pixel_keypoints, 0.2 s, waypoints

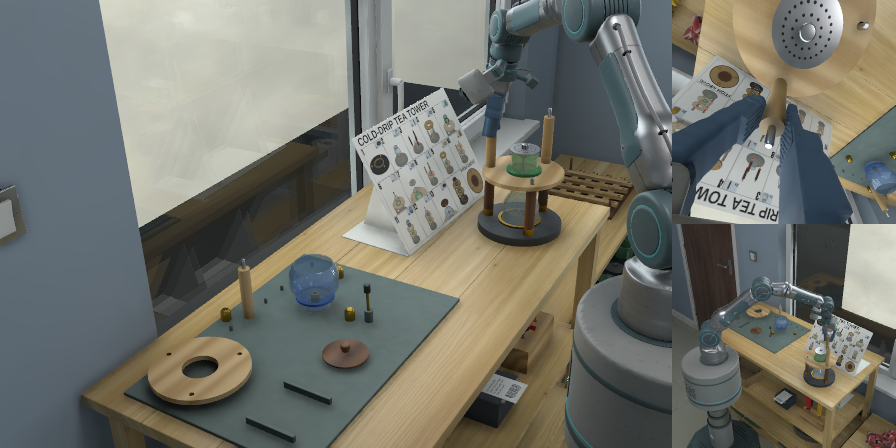R 360 -218 1904, -9 86 50, -33 45 -83, 22. Base. Camera 946, -4 -89 -46

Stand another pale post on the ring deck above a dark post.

R661288500653354503649367497
